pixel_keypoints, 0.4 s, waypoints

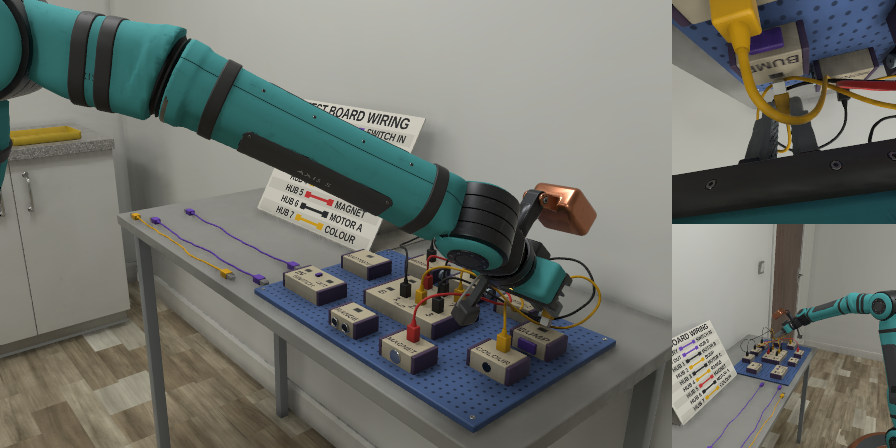R 292 112 831, 58 49 65, -62 -25 74, 14. Camera 1199, 0 -95 -31

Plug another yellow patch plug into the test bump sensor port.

R673567501716630503697619499
